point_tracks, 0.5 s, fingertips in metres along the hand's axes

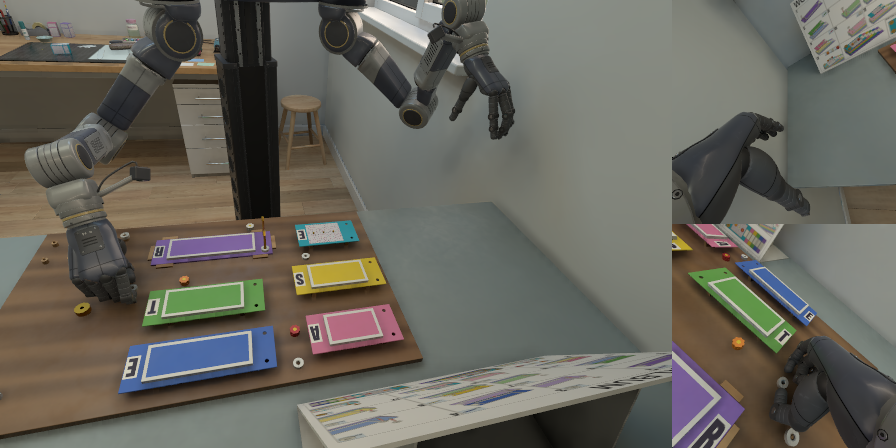R -360 118 614, 4 74 67, 46 58 -67, 13, tips 17 27 106, 18 67 108, 6 44 74, -10 40 66, -21 39 60. L 309 -223 774, -5 80 59, -56 -52 65, 96, tips 15 12 123, 21 -106 124, 4 -106 125, -13 -107 122, -28 -104 102. Base. Camera 1311, 8 -78 -62
0: (98.1, 241.9, 0.534)
1: (131.5, 283.1, 0.625)
2: (132.6, 296.3, 0.603)
3 thumb: (0.017, 0.027, 0.106)
4 index: (0.018, 0.067, 0.108)
5 middle: (0.006, 0.044, 0.074)
6 ring: (-0.010, 0.040, 0.066)
7 little: (-0.021, 0.039, 0.060)
10: (490.1, 65.9, 0.702)
11: (452.8, 115.2, 0.811)
12: (495.3, 132.4, 0.736)
13 thumb: (0.015, 0.012, 0.123)
14 index: (0.021, -0.106, 0.124)
15 middle: (0.004, -0.106, 0.125)
16 ring: (-0.013, -0.107, 0.122)
17 little: (-0.028, -0.104, 0.102)
base: (0.000, 0.000, 0.000)

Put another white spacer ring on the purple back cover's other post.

0: (100.1, 245.1, 0.539)
1: (132.9, 286.7, 0.628)
2: (133.9, 297.7, 0.609)
3 thumb: (0.017, 0.031, 0.106)
4 index: (0.018, 0.062, 0.108)
5 middle: (0.006, 0.044, 0.073)
6 ring: (-0.010, 0.040, 0.065)
10: (490.1, 65.8, 0.702)
11: (452.8, 115.1, 0.811)
12: (495.2, 132.3, 0.736)
